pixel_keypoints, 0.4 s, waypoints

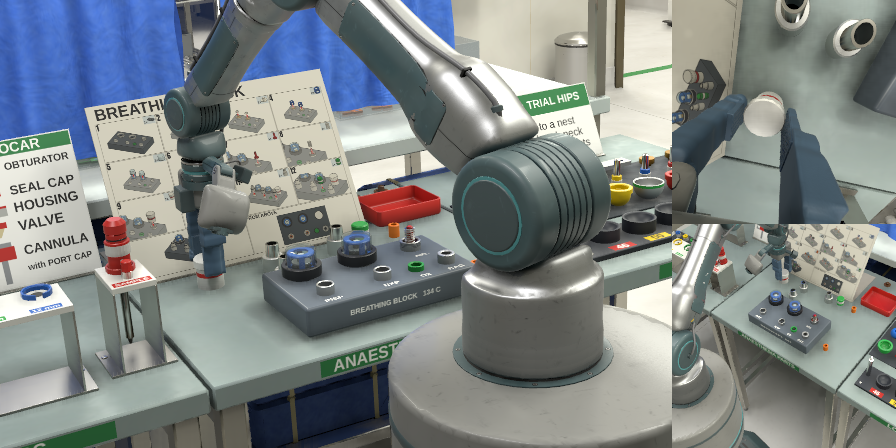R -189 65 1724, 6 94 34, 44 28 -85, 46. Base. Camera 673, -6 -94 -34

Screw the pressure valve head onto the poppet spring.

R381399489381504488397520490 B500500500
